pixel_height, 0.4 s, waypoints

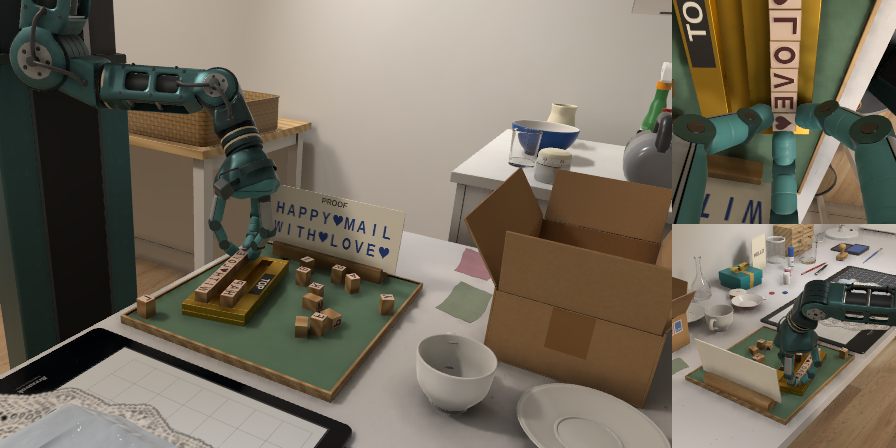R -117 355 824, 0 100 -2, -73 1 68, 13, tips 0 -17 152, 15 9 152, -8 5 149. Base. Camera 399, 3 35 94, 100 -8 0

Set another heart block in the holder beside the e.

R245247043500500500498t500500500i500500500m500500500 B500500500
